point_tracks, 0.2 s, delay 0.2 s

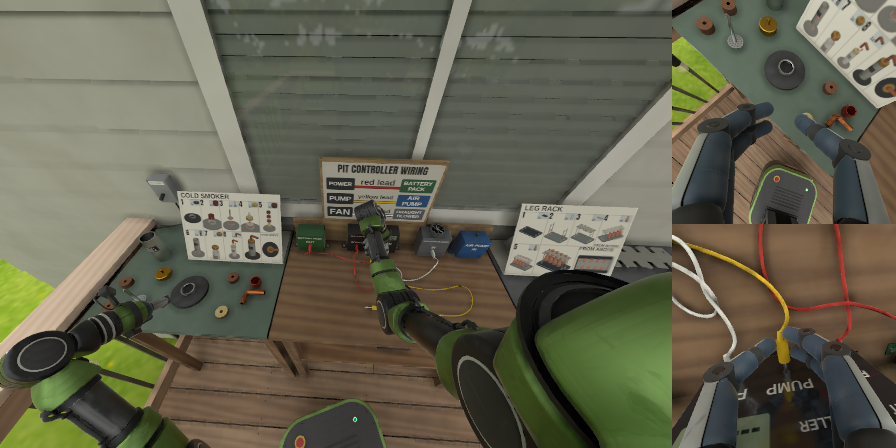R 156 123 954, -12 69 71, -99 -12 -4, 10, tips 0 -17 146, 12 7 148, -12 13 146. L -490 230 602, -25 19 95, 81 -49 31, 23, tips 0 20 145, 12 -20 147, -12 -20 147. Base. Head -17 46. Camera 824, 0 -69 -72
0: (378.8, 233.2, 0.868)
1: (375.1, 252.2, 0.954)
2: (368.2, 251.4, 0.953)
3: (0.000, -0.017, 0.146)
4: (0.012, 0.007, 0.148)
5: (-0.012, 0.013, 0.146)
10: (123.8, 318.1, 0.488)
11: (161.1, 303.7, 0.609)
12: (144.0, 313.5, 0.595)
13: (0.000, 0.020, 0.145)
14: (0.012, -0.020, 0.147)
15: (-0.012, -0.020, 0.147)
base: (0.000, 0.000, 0.000)
head: (-0.302, 0.801)

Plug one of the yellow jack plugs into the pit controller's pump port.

0: (378.7, 231.0, 0.876)
1: (373.9, 250.0, 0.962)
2: (369.3, 249.4, 0.961)
3: (0.000, 0.014, 0.129)
4: (0.012, -0.018, 0.133)
5: (-0.012, -0.008, 0.136)
10: (123.7, 318.2, 0.488)
11: (161.1, 303.8, 0.608)
12: (143.9, 313.7, 0.595)
13: (0.000, 0.021, 0.145)
14: (0.012, -0.020, 0.146)
15: (-0.012, -0.020, 0.146)
